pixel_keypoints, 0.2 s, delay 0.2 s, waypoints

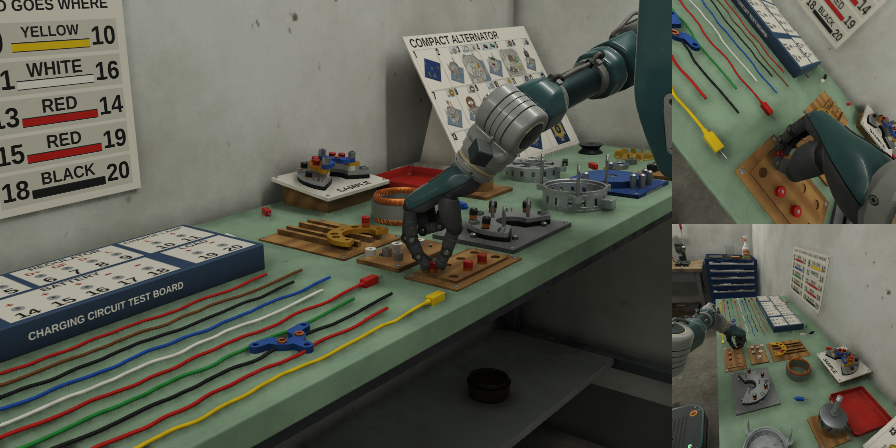R 134 49 1120, 4 96 26, -93 -6 37, 6, tips 16 34 124, 23 54 125, 6 56 126, -9 40 59, -21 40 53. Base. Camera 368, -4 -96 -27

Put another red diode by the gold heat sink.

R571386519579512519565511517t499510497i499496499m500493497r499501498l500501498 B500501500
